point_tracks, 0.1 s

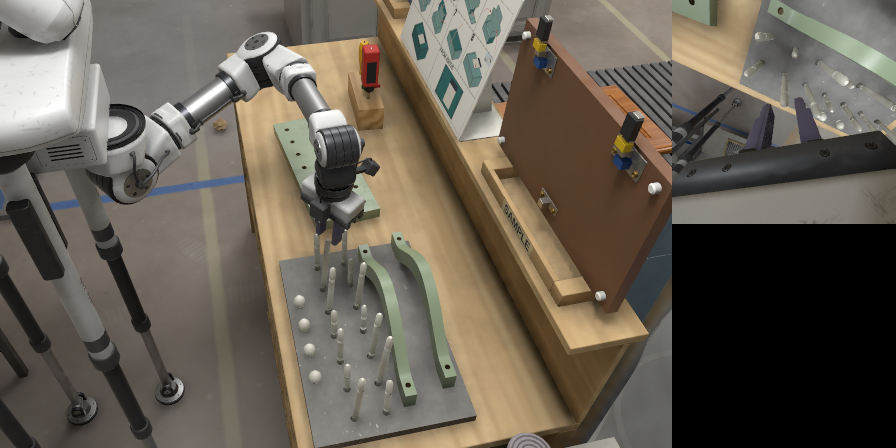R -13 17 1190, -7 64 76, 77 52 -37, 28. Camera 1079, 0 -69 -72
0: (332.3, 188.9, 1.098)
1: (318.4, 225.4, 1.199)
2: (337.6, 238.6, 1.181)

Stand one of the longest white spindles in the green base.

0: (331.7, 193.3, 1.107)
1: (318.0, 229.4, 1.207)
2: (337.1, 242.6, 1.189)
